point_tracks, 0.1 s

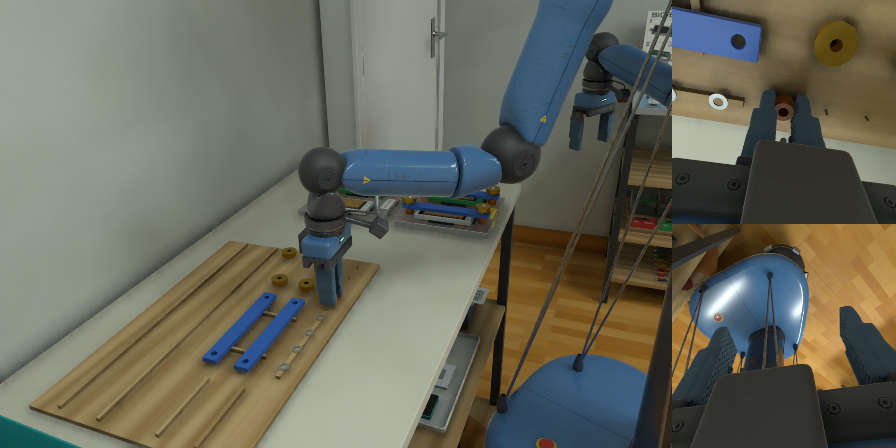R 635 -209 1453, 6 90 44, 87 -26 42, 94. L -9 119 993, 6 90 44, 39 -42 82, 17. Base. Camera 567, -6 -90 -44
0: (595.0, 91.8, 1.400)
1: (572.8, 144.3, 1.429)
2: (603.8, 135.0, 1.477)
10: (325.6, 230.0, 0.941)
11: (334.2, 287.1, 1.008)
12: (325.6, 298.3, 0.978)
base: (0.000, 0.000, 0.000)

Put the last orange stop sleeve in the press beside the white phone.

0: (595.0, 91.8, 1.401)
1: (572.8, 144.3, 1.429)
2: (603.8, 135.0, 1.477)
10: (325.3, 227.1, 0.939)
11: (333.2, 285.5, 1.003)
12: (326.1, 294.6, 0.979)
